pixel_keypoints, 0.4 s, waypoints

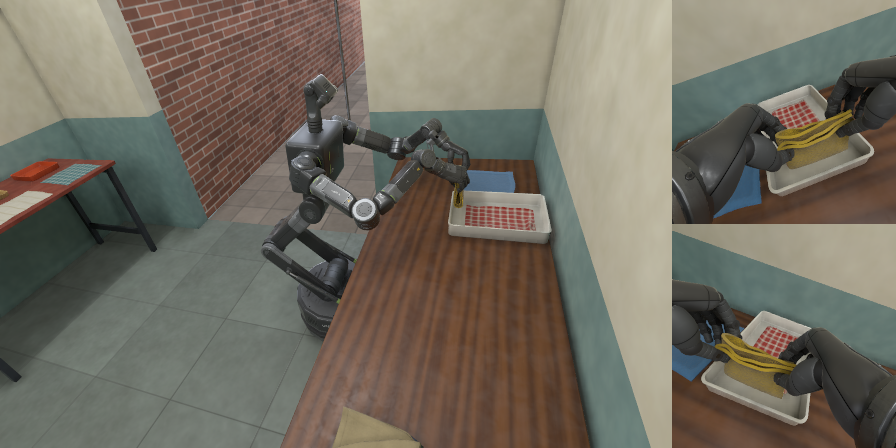R 496 -163 1472, 37 50 78, 91 -3 -41, 7, tips 14 35 125, 22 57 126, 4 58 126, -12 49 121, -28 51 109. L 523 -221 1544, 12 98 19, -91 3 40, 8, tips 15 -35 124, 21 -58 125, 4 -57 124, -12 -52 122, -28 -54 109. Base. Camera 986, -13 -80 -58

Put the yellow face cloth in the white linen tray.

R617411499619439498623439501t502517494i499490496m500494498r500500500l501500500 L619379500620422498623422501t501485495i500509497m500502499r500500500l500500500 B593500501
